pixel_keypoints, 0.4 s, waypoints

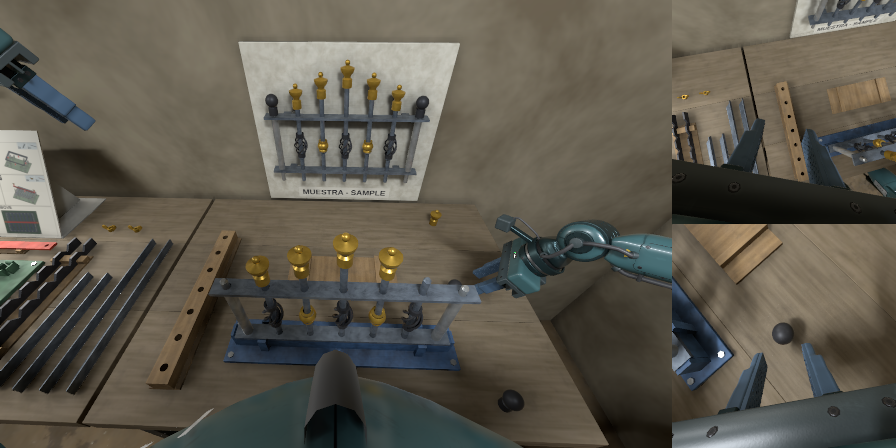R 312 125 573, -40 48 78, 52 -59 62, 41. L -376 -153 369, 18 39 90, 89 31 -32, 44. Base. Head 0 43. Camera 566, 0 -73 -69

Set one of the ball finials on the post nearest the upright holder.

R687553520633602510639568520 L122201497250345499224331498
